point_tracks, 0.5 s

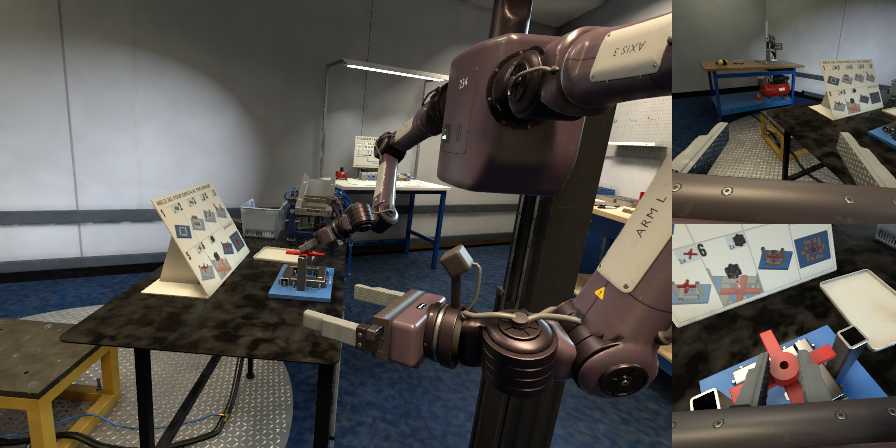R -91 70 1149, -78 43 45, 42 -18 89, 28. L 6 106 485, -84 -11 52, 53 -12 84, 110. Base. Camera 462, 7 -97 -23
0: (335.8, 229.5, 1.095)
1: (301.4, 247.8, 1.128)
2: (309.0, 244.1, 1.170)
10: (430.4, 328.5, 0.423)
11: (363.4, 291.0, 0.540)
12: (310.3, 321.3, 0.431)
base: (0.000, 0.000, 0.000)

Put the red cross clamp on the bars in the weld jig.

0: (335.9, 234.2, 1.099)
1: (303.8, 251.3, 1.144)
2: (307.0, 249.7, 1.162)
10: (430.9, 328.2, 0.423)
11: (363.9, 290.8, 0.540)
12: (310.9, 320.9, 0.431)
